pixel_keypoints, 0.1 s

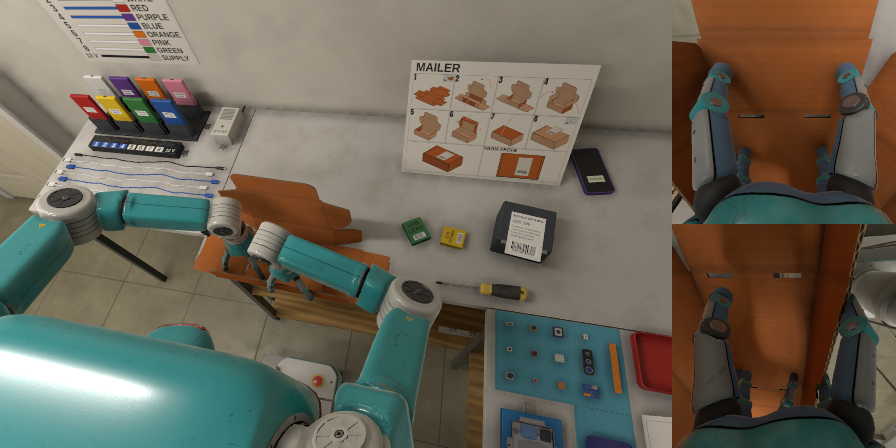R -98 123 914, 14 39 91, -85 53 -9, 126, tips 0 -72 124, 70 0 124, 0 72 123, -72 0 124. L -232 82 993, 5 45 89, -51 -75 41, 126, tips 0 73 123, 73 0 123, 0 -73 123, -73 0 123. Base. Camera 1653, -13 -47 -87

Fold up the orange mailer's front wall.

R450547517486553515436598505t500500500i496500502m500501500r500500500 L405521512404519507425579516t500500500m500508503r500500500 B500500500
